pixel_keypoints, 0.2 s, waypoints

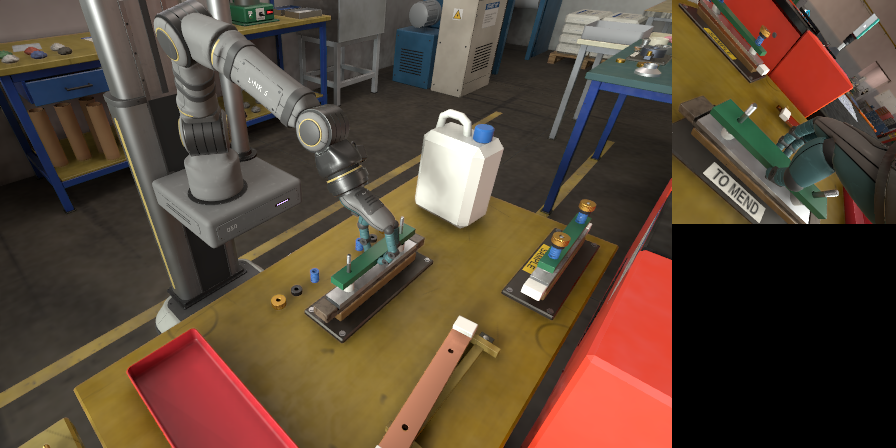R 65 46 637, 0 81 59, 72 41 -56, 20, tips 13 24 104, 21 56 105, 6 56 105. Base. Camera 497, 0 -81 -59

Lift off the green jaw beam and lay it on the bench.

R544436485532526481545537494t503526490i497486496m499490496 B500500500
